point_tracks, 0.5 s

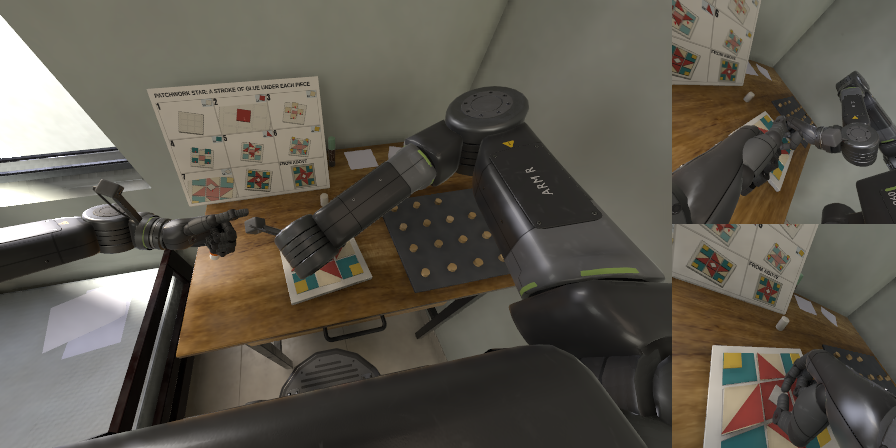R -36 65 538, -8 59 80, 32 -75 58, 0, tips 18 36 105, 19 54 106, 7 44 71, -10 40 63, -21 39 57. L -184 53 421, 80 56 -22, -54 51 -67, 0, tips 54 -100 78, 23 -47 56, 6 -37 54, -12 -35 50, -28 -37 61. Base. Head -10 52. Camera 1475, 0 -61 -79
0: (321.3, 219.8, 0.442)
1: (318.4, 253.5, 0.532)
2: (321.4, 246.7, 0.544)
3: (0.018, 0.036, 0.105)
4: (0.019, 0.054, 0.106)
5: (0.007, 0.044, 0.071)
6: (-0.010, 0.040, 0.063)
7: (-0.021, 0.039, 0.057)
10: (194.7, 216.1, 0.447)
11: (232.5, 254.7, 0.414)
12: (241.4, 248.3, 0.427)
13: (0.054, -0.100, 0.078)
14: (0.023, -0.047, 0.056)
15: (0.006, -0.037, 0.054)
16: (-0.012, -0.035, 0.050)
17: (-0.028, -0.037, 0.061)
base: (0.000, 0.000, 0.000)
head: (-0.176, 0.908)

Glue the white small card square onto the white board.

0: (321.0, 214.4, 0.429)
1: (318.1, 249.8, 0.519)
2: (321.2, 242.9, 0.531)
3: (0.017, 0.036, 0.107)
4: (0.018, 0.058, 0.108)
5: (0.007, 0.044, 0.075)
6: (-0.010, 0.040, 0.066)
7: (-0.021, 0.039, 0.059)
10: (194.6, 216.2, 0.447)
11: (232.4, 254.8, 0.414)
12: (241.3, 248.4, 0.427)
14: (0.023, -0.049, 0.055)
15: (0.005, -0.041, 0.054)
16: (-0.013, -0.037, 0.047)
17: (-0.028, -0.039, 0.058)
head: (-0.174, 0.905)
